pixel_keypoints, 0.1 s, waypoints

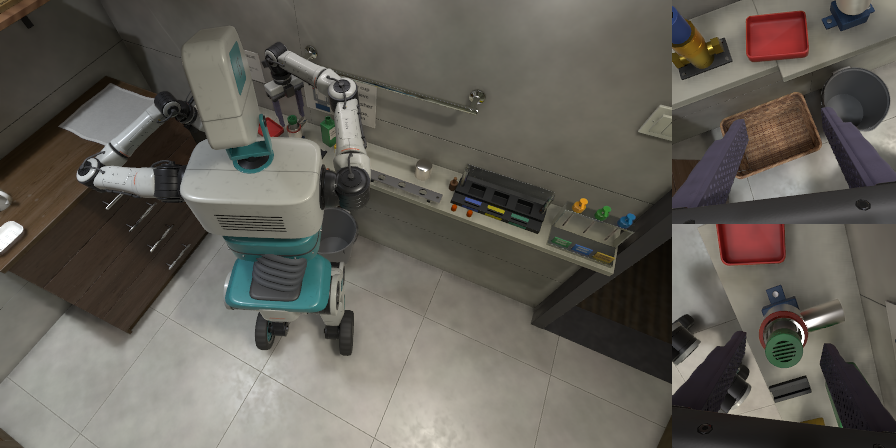R -168 -405 1422, 9 55 83, 82 -51 25, 76. L -414 -341 1378, 39 9 92, 76 53 -38, 75. Base. Camera 1111, -6 -53 -85

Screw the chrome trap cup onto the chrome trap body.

R448297494442347493467328495 L365344500396370500380353500 B500500500
